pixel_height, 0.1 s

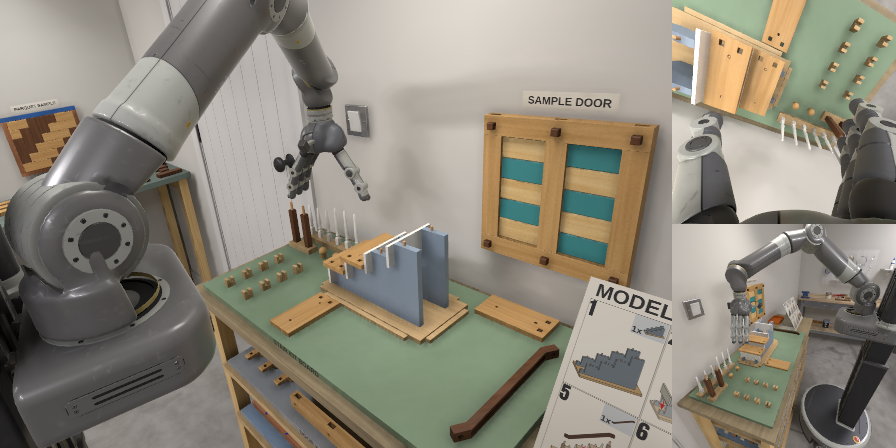R -58 377 1061, 0 100 0, -87 0 49, 152, tips 0 -96 174, 30 94 176, 0 93 177, -30 93 177. Base. Camera 647, -4 41 91, 99 11 0

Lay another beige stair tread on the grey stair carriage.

R317195265500528500500t500500500i500500500m500500500r500499500 B500500500
